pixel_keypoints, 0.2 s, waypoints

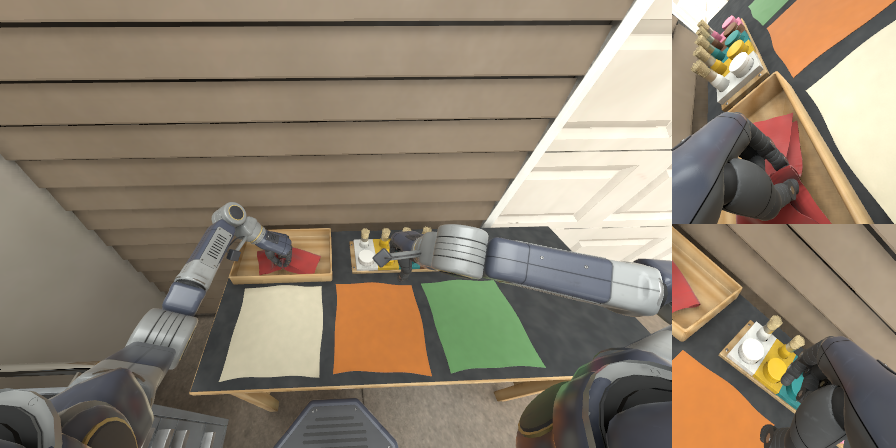R 150 103 551, 0 69 72, -12 -72 69, 29, tips 15 17 125, 15 77 125, 6 44 74, -10 40 66, -21 39 59. L -178 134 750, -1 70 72, -100 2 -3, 0, tips 15 -39 123, 16 -54 124, 7 -45 63, -10 -43 56, -22 -42 51. Base. Camera 673, 0 -70 -72

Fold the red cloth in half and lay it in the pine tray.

R571513500563576495557547505t500500500i500500500m500500500r500500499l500500499 L439519486442554487448554487t501490497i502510497m500501501r500501500l500500500 B500500500
